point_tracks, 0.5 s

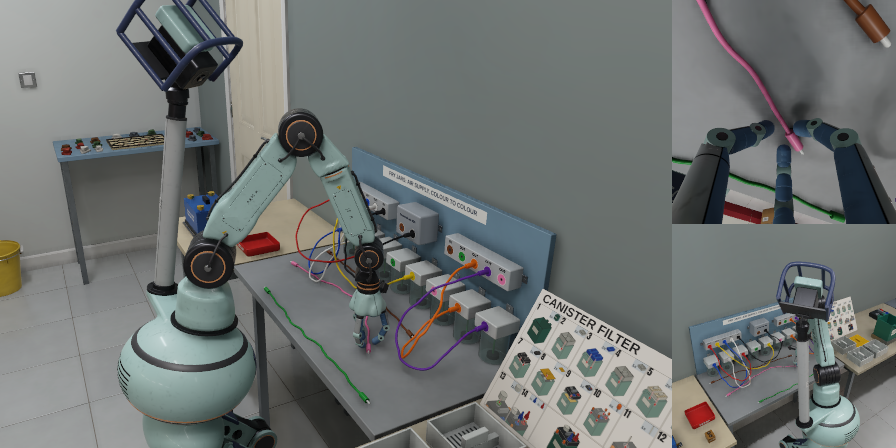R 82 307 1532, 0 93 37, 47 33 -82, 26, tips 0 -21 146, 18 10 146, -18 10 146. Base. Camera 871, 0 -93 -37
0: (366.9, 298.4, 1.488)
1: (361.4, 333.9, 1.551)
2: (370.2, 342.5, 1.513)
3: (0.000, -0.021, 0.146)
4: (0.018, 0.010, 0.146)
5: (-0.018, 0.010, 0.146)
base: (0.000, 0.000, 0.000)

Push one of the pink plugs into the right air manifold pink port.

0: (366.8, 302.9, 1.493)
1: (361.2, 338.0, 1.556)
2: (370.3, 346.9, 1.517)
3: (0.000, -0.022, 0.147)
4: (0.019, 0.011, 0.147)
5: (-0.019, 0.011, 0.146)
